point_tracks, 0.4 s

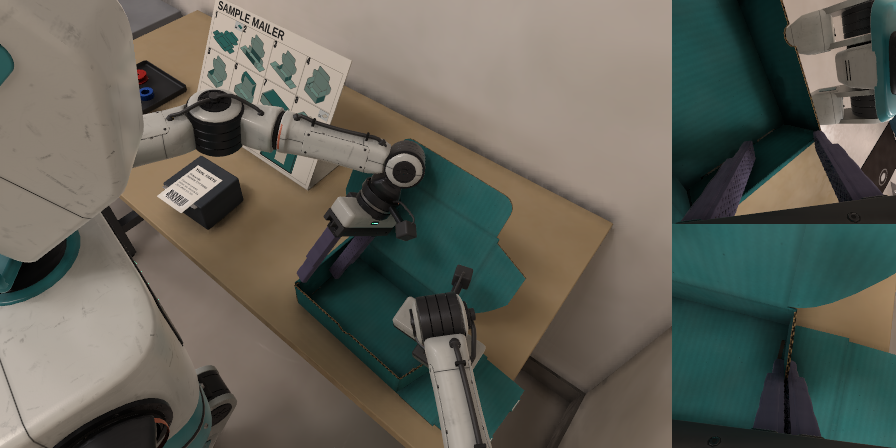R 175 221 810, 18 40 90, 78 50 -37, 2. L -27 87 847, -52 70 49, -69 -1 -73, 72. Base. Camera 790, 0 -62 -78
0: (436.3, 337.4, 0.702)
1: (429.6, 345.5, 0.814)
2: (440.6, 353.2, 0.806)
10: (355.9, 225.0, 0.789)
11: (301.6, 272.4, 0.814)
12: (337.5, 269.0, 0.881)
base: (0.000, 0.000, 0.000)

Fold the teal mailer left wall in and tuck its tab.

0: (437.9, 345.1, 0.713)
1: (432.1, 354.8, 0.823)
2: (441.9, 361.7, 0.815)
10: (350.5, 226.1, 0.793)
11: (298.4, 273.6, 0.823)
12: (333.4, 267.4, 0.889)
